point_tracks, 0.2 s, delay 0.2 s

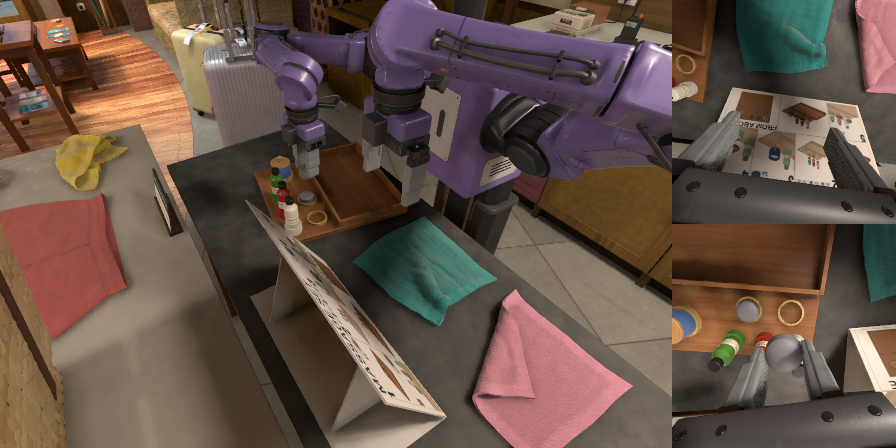R -68 -134 874, 2 73 68, 59 55 -59, 39. L 86 -71 589, 2 73 68, 49 59 -65, 94. Base. Camera 673, -2 -73 -68
0: (302.0, 118.2, 0.792)
1: (299.2, 159.8, 0.891)
2: (312.9, 171.3, 0.856)
10: (395.9, 105.7, 0.507)
11: (411.8, 197.3, 0.552)
12: (369.5, 160.5, 0.626)
base: (0.000, 0.000, 0.000)

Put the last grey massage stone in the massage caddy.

0: (311.0, 155.9, 0.846)
1: (307.9, 191.6, 0.944)
2: (320.8, 203.1, 0.910)
10: (395.6, 105.5, 0.508)
11: (411.4, 197.0, 0.553)
12: (369.1, 160.3, 0.626)
